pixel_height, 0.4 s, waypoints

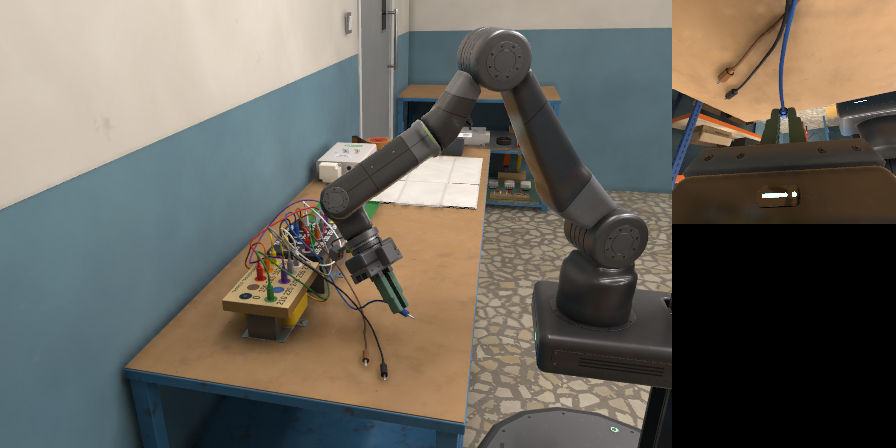R 103 551 935, 46 80 -39, 60 4 80, 11. Base. Camera 628, -1 38 93, 100 3 0

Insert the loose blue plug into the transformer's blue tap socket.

R376270145524488545489 B500500500
